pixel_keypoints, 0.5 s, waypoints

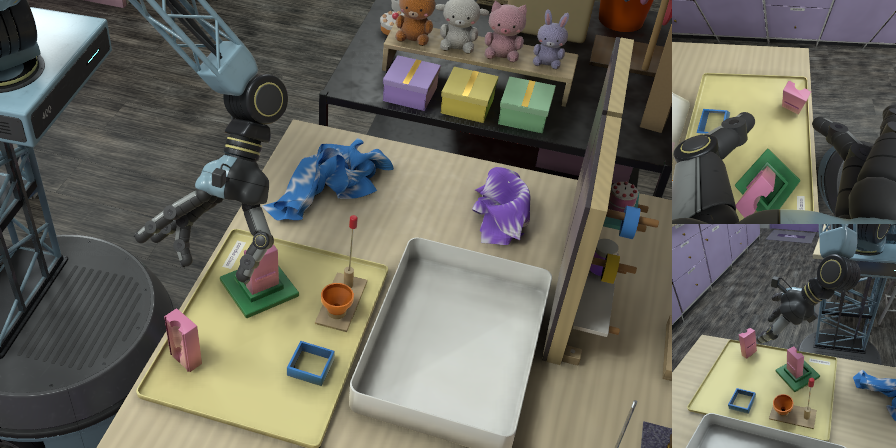R -199 62 1505, -24 97 3, -94 -24 22, 79, tips 0 -52 176, 30 124 157, 0 50 178, -30 125 157. Base. Camera 2029, 2 -73 -69

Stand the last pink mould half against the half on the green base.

R395487473385608472340562489t500500500i500500501m500500500r500500500
